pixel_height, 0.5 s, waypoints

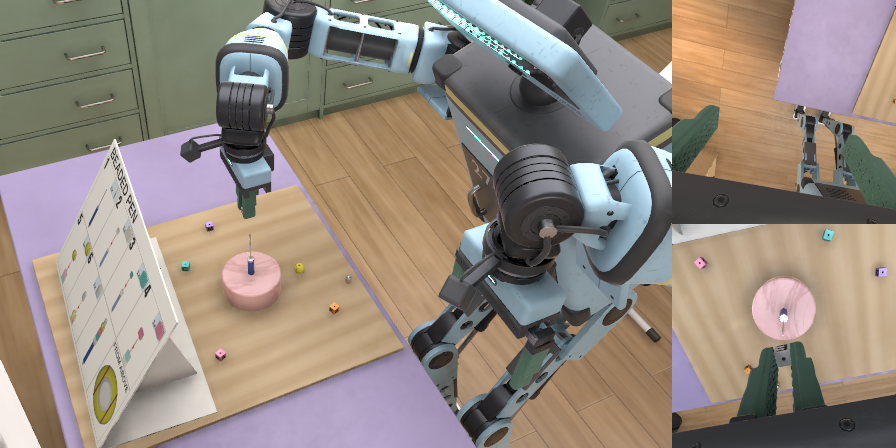R -99 884 903, 0 100 -1, -44 1 90, 13. L 206 652 483, 0 100 0, -44 0 90, 110. Base. Camera 1109, 4 71 70, 100 -6 0

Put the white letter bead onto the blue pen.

R249224182500499501487 L488333457 B500500500
